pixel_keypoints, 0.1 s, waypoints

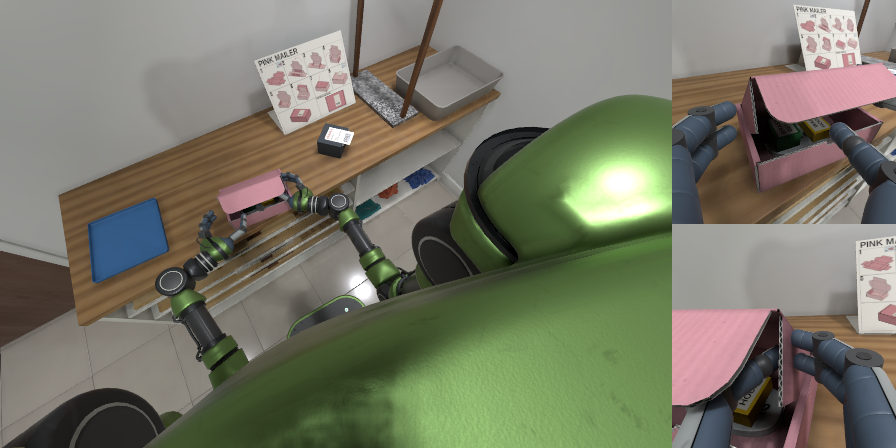R -198 -158 812, -70 -65 31, 72 -63 30, 0, tips 0 -3 142, 12 14 146, -12 15 145. L -351 -22 726, -1 -81 59, 100 2 4, 82, tips 0 50 145, 12 -49 147, -12 -50 146. Base. Camera 1593, 0 -43 -90

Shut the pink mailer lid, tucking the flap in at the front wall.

R466464501444435503446433499t500509495i500489497m500495497 L372519424410481452376472458t500500500i500500500m500500500 B500500500
